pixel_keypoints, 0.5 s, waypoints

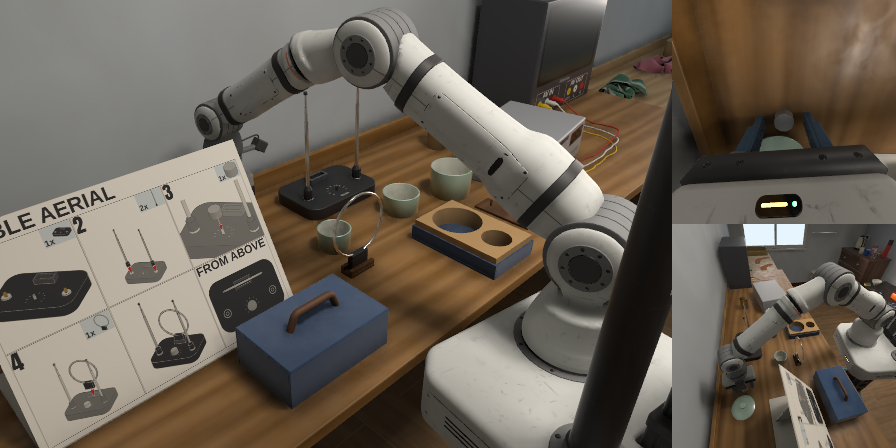R -212 -2 1219, 0 85 52, 76 34 -55, 55. Camera 652, 0 -85 -52

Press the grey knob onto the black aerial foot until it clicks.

R389420502389496493400505511
